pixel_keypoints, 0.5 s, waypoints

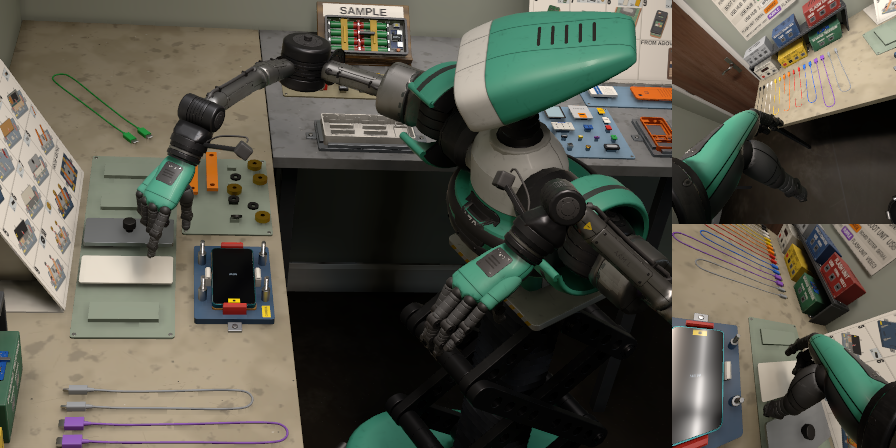R -288 22 1935, -11 81 58, -49 46 -74, 58, tips 15 -3 124, 15 97 125, 6 44 74, -9 40 67, -21 39 59. L 177 140 1543, -10 80 59, 88 -20 43, 96, tips 15 12 123, 21 -106 124, 4 -106 125, -13 -107 122, -28 -104 102. Base. Camera 1247, 10 -81 -58

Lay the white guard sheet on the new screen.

R312445503317512503306549502t500500500i500500500m500500500r500500500l499500499 L642548500 B500500500
